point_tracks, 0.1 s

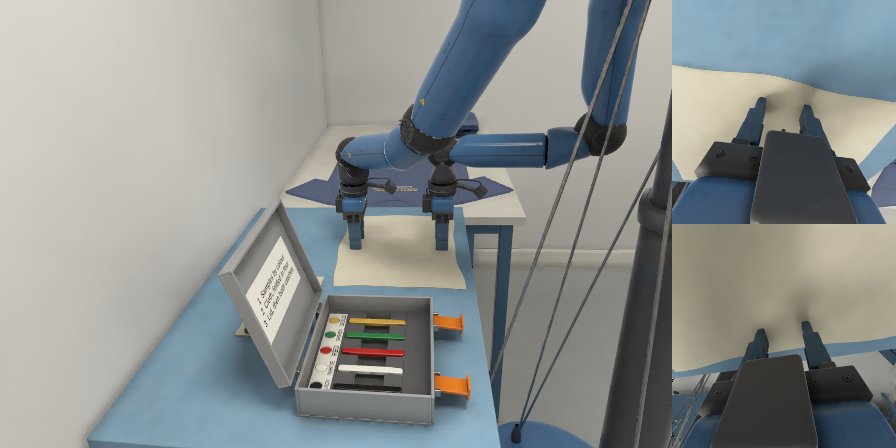R 257 39 1262, 7 91 41, 16 -41 90, 50. L 53 38 1297, 7 91 40, 16 -41 90, 50. Base. Camera 579, -7 -91 -41
0: (441.3, 192.9, 1.213)
1: (440.9, 245.3, 1.230)
2: (440.2, 232.7, 1.293)
10: (353.6, 193.5, 1.249)
11: (357.7, 232.3, 1.329)
12: (354.4, 244.5, 1.266)
base: (0.000, 0.000, 0.000)

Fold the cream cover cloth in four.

0: (441.2, 194.2, 1.214)
1: (440.8, 245.6, 1.236)
2: (440.2, 234.7, 1.290)
10: (354.4, 195.2, 1.250)
11: (358.1, 234.7, 1.326)
12: (355.3, 245.2, 1.272)
